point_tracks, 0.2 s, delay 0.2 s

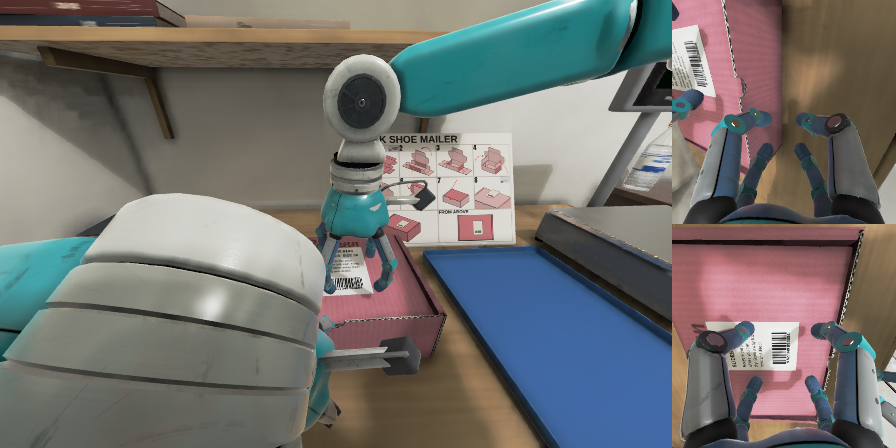R 22 63 328, -1 86 51, -65 39 -65, 82, tips 0 -49 124, 46 0 124, 0 46 124, -47 0 124. L -44 155 241, -2 55 83, 75 56 -35, 40, tips 0 27 123, 27 0 124, 0 -27 123, -26 0 123. Base. Head -3 29. Camera 340, 0 -88 -48
0: (354.5, 189.7, 0.266)
1: (369.4, 250.2, 0.361)
2: (326.9, 286.2, 0.294)
3: (0.000, -0.049, 0.124)
4: (0.046, 0.000, 0.124)
5: (0.000, 0.046, 0.124)
6: (-0.047, 0.000, 0.124)
10: (268.9, 363.3, 0.141)
11: (313.7, 389.5, 0.231)
12: (275.6, 345.7, 0.252)
13: (0.000, 0.027, 0.123)
14: (0.027, 0.000, 0.124)
15: (0.000, -0.027, 0.123)
16: (-0.026, 0.000, 0.123)
base: (0.000, 0.000, 0.000)
head: (-0.049, 0.498)

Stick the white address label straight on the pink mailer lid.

0: (440.8, 158.4, 0.233)
1: (432.9, 235.8, 0.325)
2: (401.7, 271.1, 0.259)
3: (0.000, -0.047, 0.123)
4: (0.047, 0.000, 0.123)
5: (0.000, 0.047, 0.123)
6: (-0.047, 0.000, 0.123)
10: (108.2, 303.0, 0.113)
11: (232.7, 387.2, 0.190)
12: (192.5, 303.2, 0.230)
13: (0.000, 0.044, 0.123)
14: (0.044, 0.000, 0.123)
15: (0.000, -0.044, 0.123)
16: (-0.045, 0.000, 0.123)
